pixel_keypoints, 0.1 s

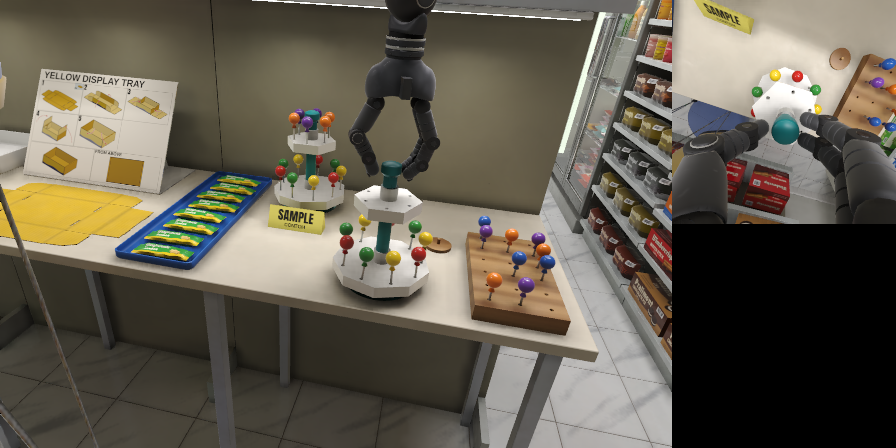R 95 -102 763, -5 88 47, 100 2 8, 39, tips 0 -31 176, 15 30 178, -15 30 178. Base. Camera 464, 5 -88 -46

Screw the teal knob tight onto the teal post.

R562305500539410501569411500t500503500i500497500m500497500
